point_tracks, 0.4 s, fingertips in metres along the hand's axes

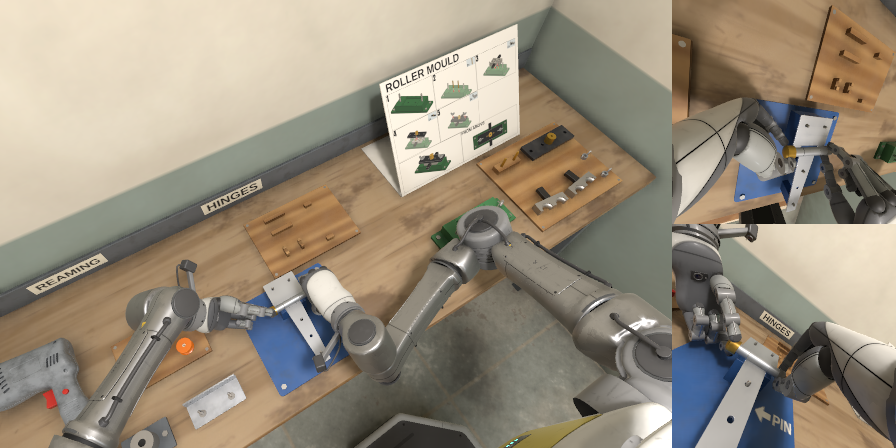R -58 145 924, -24 15 96, -48 -88 2, 3, tips 16 37 134, 17 64 135, 7 48 72, -11 44 63. L -143 185 904, 97 13 19, 21 -19 -96, 11, tips 16 -32 134, 17 -71 135, 7 -47 80, -11 -44 71. Camera 935, 2 -50 -86
0: (319.4, 290.8, 0.809)
1: (310.4, 295.3, 0.923)
2: (305.4, 286.0, 0.924)
3 thumb: (0.016, 0.037, 0.134)
4 index: (0.017, 0.064, 0.135)
5 middle: (0.007, 0.048, 0.072)
6 ring: (-0.011, 0.044, 0.063)
10: (208.3, 305.5, 0.881)
11: (267.4, 311.0, 0.889)
12: (266.5, 310.9, 0.919)
13 thumb: (0.016, -0.032, 0.134)
14 index: (0.017, -0.071, 0.135)
15 middle: (0.007, -0.047, 0.080)
16 ring: (-0.011, -0.044, 0.071)

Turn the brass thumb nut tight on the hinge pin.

0: (319.5, 290.8, 0.808)
1: (310.2, 294.7, 0.923)
2: (305.7, 286.5, 0.924)
3 thumb: (0.020, 0.071, 0.119)
4 index: (0.023, 0.033, 0.119)
5 middle: (0.007, 0.049, 0.068)
6 ring: (-0.011, 0.047, 0.061)
10: (207.8, 306.5, 0.871)
11: (267.5, 311.9, 0.892)
12: (266.0, 310.5, 0.915)
13 thumb: (0.016, -0.037, 0.133)
14 index: (0.017, -0.063, 0.135)
